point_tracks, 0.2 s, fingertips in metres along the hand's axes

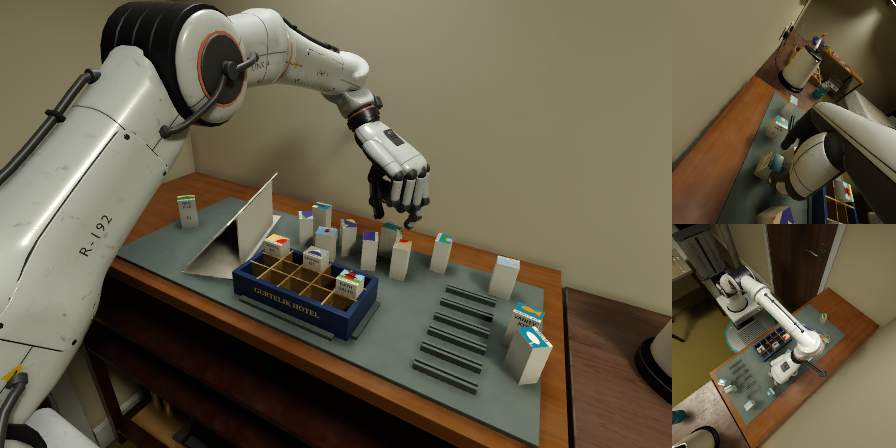R 122 -18 761, -5 89 46, 81 30 -50, 28, tips 21 32 176, 21 101 178, 9 62 105, -14 57 94, -30 55 85. Base. Camera 436, 5 -89 -46
0: (400.9, 159.0, 0.707)
1: (383.2, 211.0, 0.774)
2: (403.7, 217.7, 0.749)
3 thumb: (0.021, 0.032, 0.176)
4 index: (0.021, 0.101, 0.178)
5 middle: (0.009, 0.062, 0.105)
6 ring: (-0.014, 0.057, 0.094)
7 little: (-0.030, 0.055, 0.085)
base: (0.000, 0.000, 0.000)

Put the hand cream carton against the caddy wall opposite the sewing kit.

0: (399.8, 166.5, 0.714)
1: (382.3, 217.4, 0.781)
2: (402.6, 224.2, 0.757)
4 index: (0.021, 0.100, 0.178)
7 little: (-0.030, 0.056, 0.085)
